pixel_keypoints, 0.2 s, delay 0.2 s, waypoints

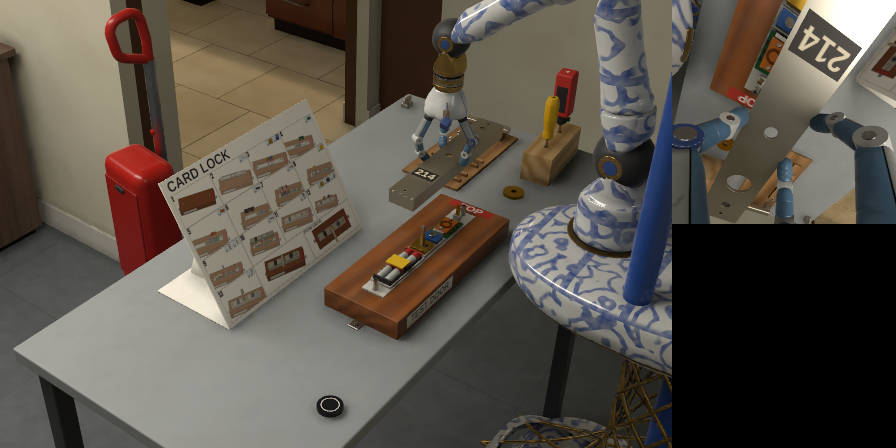R 219 -148 1931, 0 82 58, -80 -35 49, 67, tips 0 -49 147, 32 20 146, -32 20 146. Base. Camera 1151, 0 -83 -56

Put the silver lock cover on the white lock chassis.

R594352459606441461575423459t500516497i497490499m501490498 B500500500
